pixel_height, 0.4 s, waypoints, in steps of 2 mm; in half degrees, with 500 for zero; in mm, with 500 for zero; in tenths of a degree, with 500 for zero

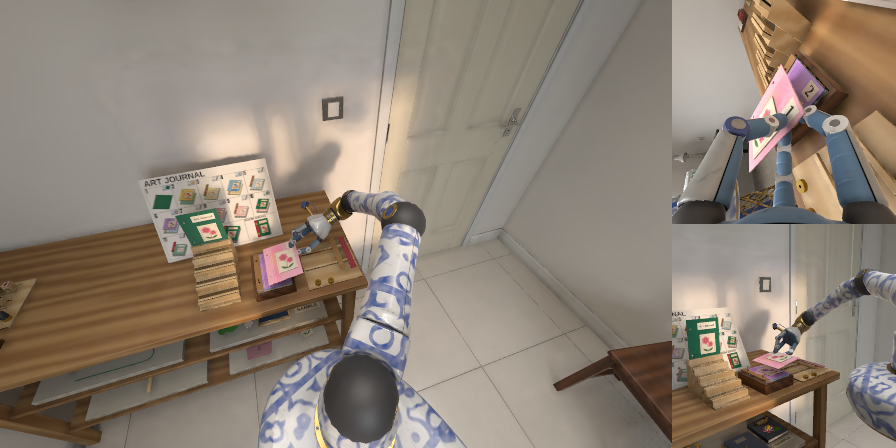R -148 683 593, -80 46 -39, 43 89 15, 8, tips 0 -4 142, 13 8 147, -14 9 147. Base. Camera 1602, 0 70 71, 100 0 0

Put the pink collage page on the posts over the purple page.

R281245457501500502492t500506497i498492498m501492498 B500500500
